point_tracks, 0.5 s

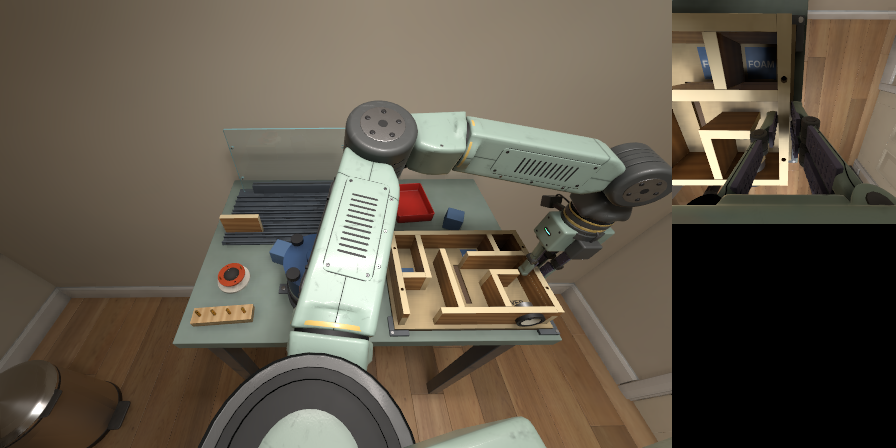R 418 92 559, 0 66 75, 100 -1 0, 17. Base. Head -14 49. Camera 543, 0 -66 -75
0: (570.1, 230.5, 0.469)
1: (523.6, 266.7, 0.559)
2: (540.9, 266.6, 0.559)
base: (0.000, 0.000, 0.000)
head: (-0.240, 0.850)

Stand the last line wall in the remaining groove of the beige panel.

0: (583.2, 216.1, 0.442)
1: (532.3, 256.8, 0.532)
2: (550.2, 256.3, 0.532)
head: (-0.239, 0.850)
